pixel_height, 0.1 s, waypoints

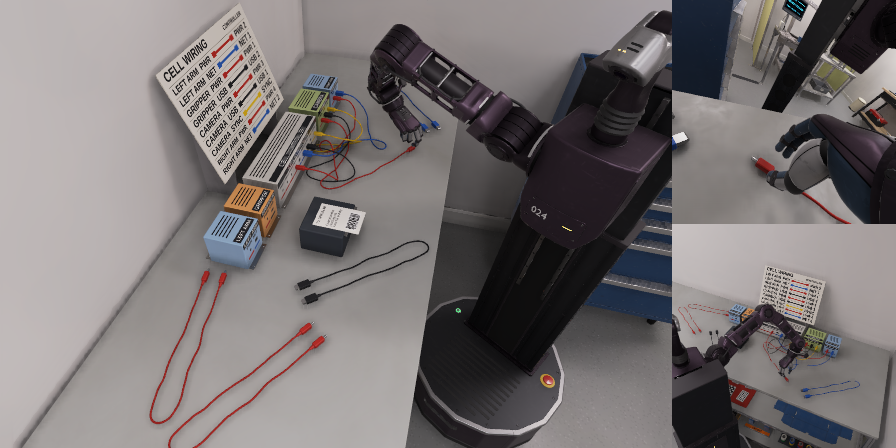R 227 787 1084, 15 98 12, 66 -1 -76, 25, tips 13 21 105, 20 58 105, 5 58 105, -9 34 55, -18 33 50. Base. Camera 831, 0 73 68, 100 0 0

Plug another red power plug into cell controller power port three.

R410144021500501500500t500501500m500499500l499500499 B500500500
